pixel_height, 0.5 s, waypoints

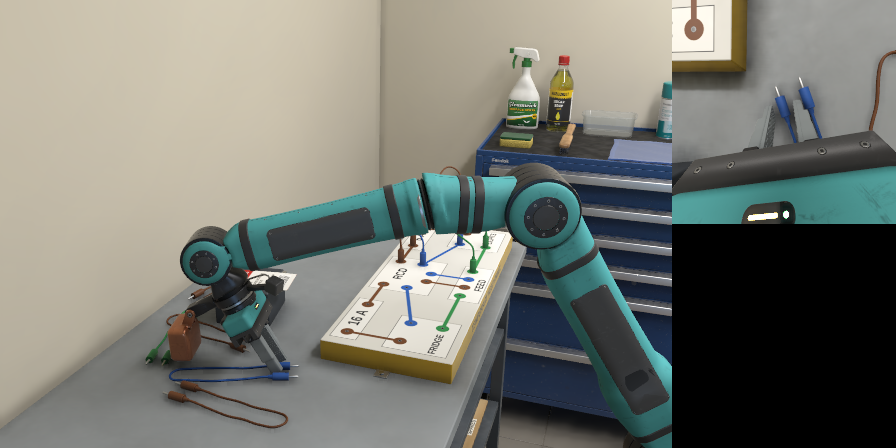R -112 685 1133, 48 87 -7, -14 0 -99, 26. Base. Camera 703, 0 35 94, 100 1 0

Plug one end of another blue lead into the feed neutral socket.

R276361016500500500475 B500500500
